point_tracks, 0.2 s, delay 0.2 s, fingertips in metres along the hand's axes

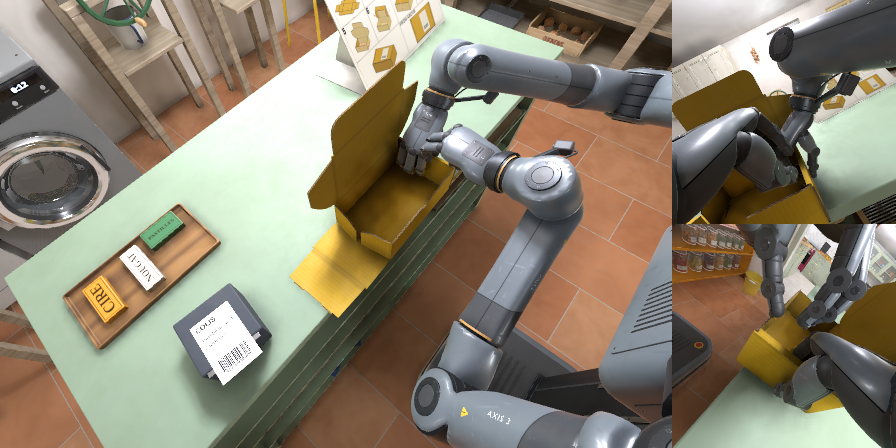R 194 -132 764, 10 48 87, -60 72 -33, 3, tips 17 37 123, 24 57 124, 6 57 123, -13 57 120. L 217 -136 658, -10 0 100, 72 69 7, 19, tips 17 -26 124, 24 -58 125, 6 -64 124, -14 -67 121. Base. Camera 646, -8 -48 -87
0: (427.7, 126.3, 0.660)
1: (423.0, 161.6, 0.768)
2: (417.7, 168.4, 0.760)
3 thumb: (0.017, 0.037, 0.123)
4 index: (0.024, 0.057, 0.124)
5 middle: (0.006, 0.057, 0.123)
6 ring: (-0.013, 0.057, 0.120)
10: (477.5, 138.3, 0.538)
11: (452.6, 160.4, 0.659)
12: (438.8, 146.4, 0.656)
13 thumb: (0.017, -0.026, 0.124)
14 index: (0.024, -0.058, 0.125)
15 middle: (0.006, -0.064, 0.124)
16 ring: (-0.014, -0.067, 0.121)
base: (0.000, 0.000, 0.000)

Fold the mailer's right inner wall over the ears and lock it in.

0: (427.6, 127.1, 0.662)
1: (422.6, 162.7, 0.769)
2: (418.1, 168.6, 0.763)
3 thumb: (0.020, 0.061, 0.113)
4 index: (0.023, 0.044, 0.119)
5 middle: (0.006, 0.049, 0.119)
6 ring: (-0.014, 0.056, 0.119)
10: (486.6, 130.1, 0.546)
11: (454.5, 153.6, 0.666)
12: (445.8, 144.8, 0.664)
13 thumb: (0.017, -0.034, 0.124)
14 index: (0.024, -0.052, 0.125)
15 middle: (0.006, -0.056, 0.124)
16 ring: (-0.014, -0.059, 0.121)
